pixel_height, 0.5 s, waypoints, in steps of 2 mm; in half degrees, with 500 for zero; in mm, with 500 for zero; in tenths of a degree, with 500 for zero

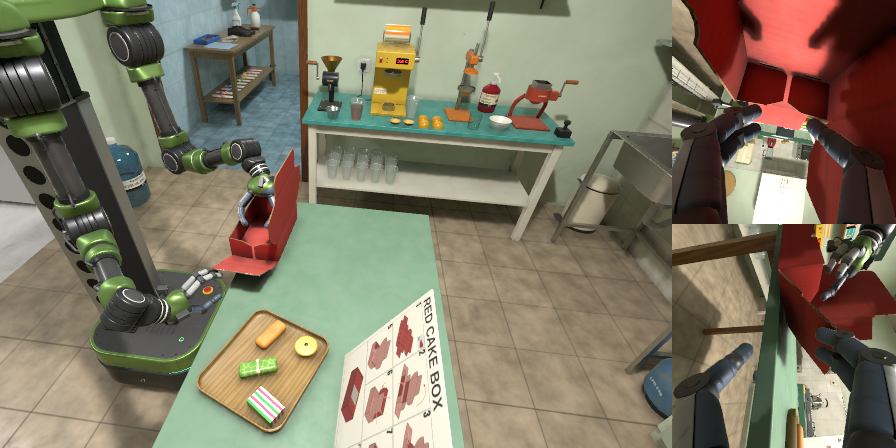R -303 740 660, 67 11 74, 8 -99 7, 68, tips 0 -43 145, 12 42 146, -12 42 146. L -215 649 838, -9 64 -76, 99 10 -3, 49, tips 0 34 146, 12 -33 146, -12 -33 146. Base. Camera 1534, 2 61 79, 100 -4 0

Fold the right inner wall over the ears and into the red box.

R215285397500500500501t500500500i500500500m500500500 L265204440559498495501t500500500i500500500m500500500 B500500500
